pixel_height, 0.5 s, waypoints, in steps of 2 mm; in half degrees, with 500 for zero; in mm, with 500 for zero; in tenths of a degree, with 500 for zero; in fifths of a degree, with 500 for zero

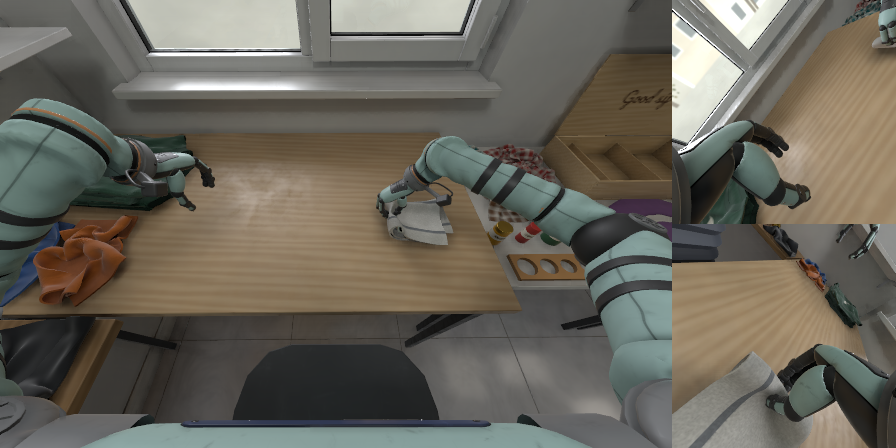R 145 485 375, 10 99 -1, -99 10 7, 7, tips 13 25 104, 18 45 104, 4 44 106. L -270 329 305, 0 100 0, -20 0 -98, 50, tips 13 -8 104, 18 -71 105, 4 -71 106. Base. Head 0 49. Camera 1381, 0 82 58, 100 0 0

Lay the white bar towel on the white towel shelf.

R396191491500500507493t502519494i499487495m500491496 L199193526500500500499t500500500i500500500m500500500 E499500
